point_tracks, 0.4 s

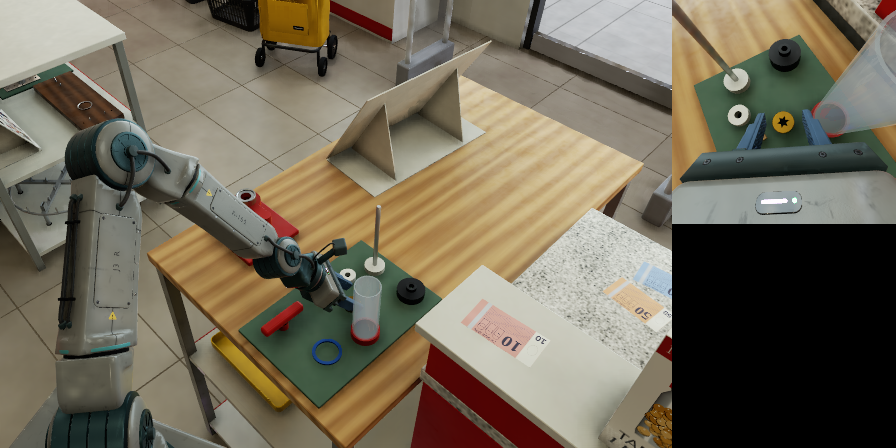R 31 147 1259, 61 38 69, 34 67 -67, 52. Camera 1044, 0 -71 -71
0: (312.7, 275.7, 1.175)
1: (343.8, 281.9, 1.282)
2: (356.3, 308.0, 1.235)

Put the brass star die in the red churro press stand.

0: (314.6, 278.9, 1.187)
1: (345.3, 284.9, 1.294)
2: (357.7, 310.8, 1.246)
